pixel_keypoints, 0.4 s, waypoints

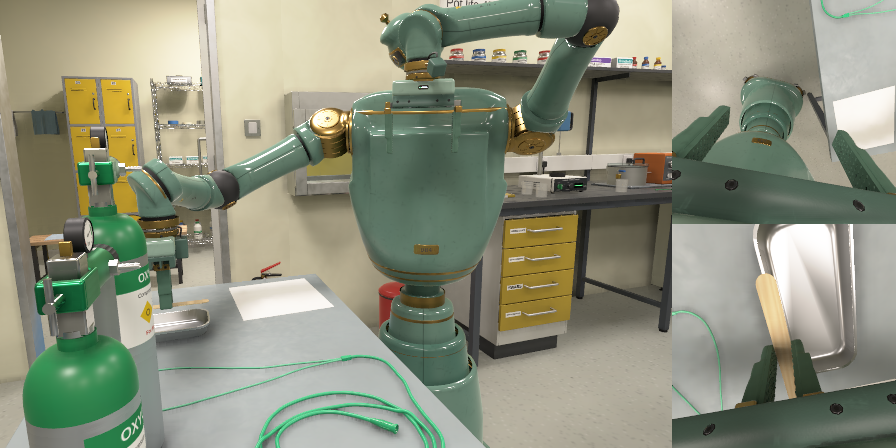R -309 138 811, 2 98 18, -31 -16 94, 17. L 164 -147 852, 2 98 18, -99 -1 14, 110. Base. Camera 1159, -2 -98 -18

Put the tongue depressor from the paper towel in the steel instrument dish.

R310520538315616541316609533 L585286500 B500500500
